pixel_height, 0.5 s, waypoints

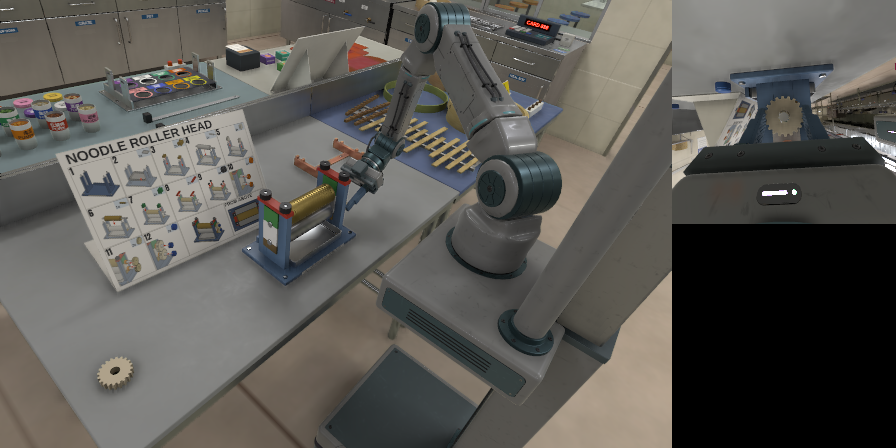R 91 645 895, -57 49 -66, 75 0 -66, 50. Base. Camera 717, 8 63 77, 99 -12 0

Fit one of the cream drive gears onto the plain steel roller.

R339200072501499499512 B500500500
